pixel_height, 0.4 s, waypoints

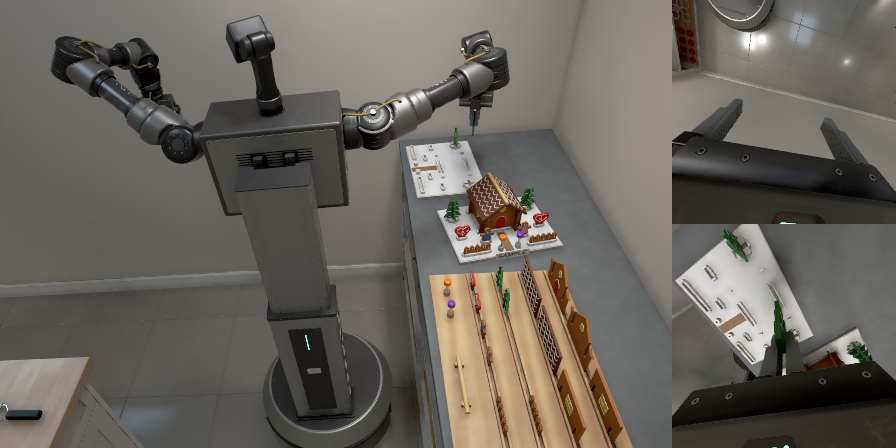R 403 960 1544, 0 100 0, 97 0 -26, 6. L -690 856 1507, 0 100 0, -100 0 -2, 110. Base. Camera 1189, -7 67 74, 100 10 0

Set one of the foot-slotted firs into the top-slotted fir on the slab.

R473121228500500500497 L166128332500500500500 B500500586
